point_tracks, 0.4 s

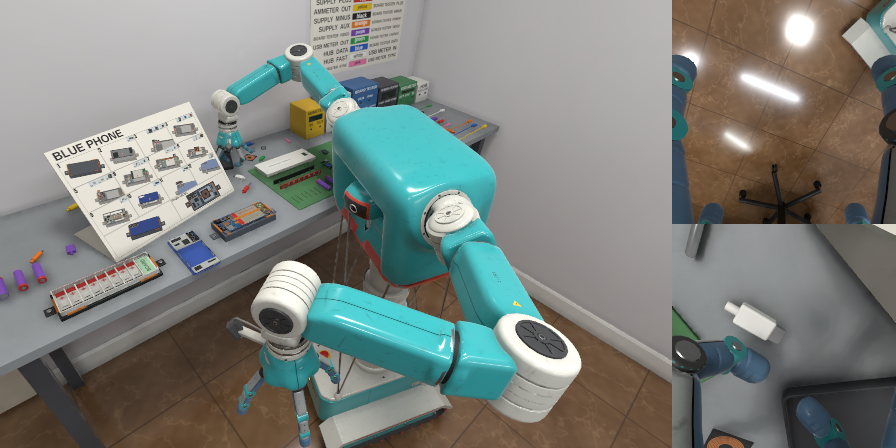R -356 -206 1343, -6 79 61, -84 -37 40, 27, tips 0 -20 111, 96 0 109, 0 20 111, -95 0 110. L -69 257 598, -6 79 62, -36 -59 72, 126, tips 0 73 123, 73 0 123, 0 -73 123, -73 0 123. Base. Camera 729, 6 -79 -62
0: (227.6, 130.4, 1.270)
1: (236.3, 165.2, 1.334)
2: (226.2, 160.9, 1.353)
3: (0.000, -0.020, 0.111)
4: (0.096, 0.000, 0.109)
5: (0.000, 0.020, 0.111)
6: (-0.095, 0.000, 0.110)
10: (288.0, 344.3, 0.524)
11: (277.5, 351.4, 0.651)
12: (303.9, 438.4, 0.545)
13: (0.000, 0.073, 0.123)
14: (0.073, 0.000, 0.123)
15: (0.000, -0.073, 0.123)
16: (-0.073, 0.000, 0.123)
base: (0.000, 0.000, 0.000)

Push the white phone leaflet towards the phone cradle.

0: (233.6, 132.8, 1.259)
1: (241.9, 167.9, 1.323)
2: (231.7, 163.3, 1.342)
4: (0.095, 0.000, 0.109)
6: (-0.096, 0.000, 0.109)
10: (288.3, 344.3, 0.524)
11: (277.6, 351.4, 0.651)
12: (304.1, 438.4, 0.545)
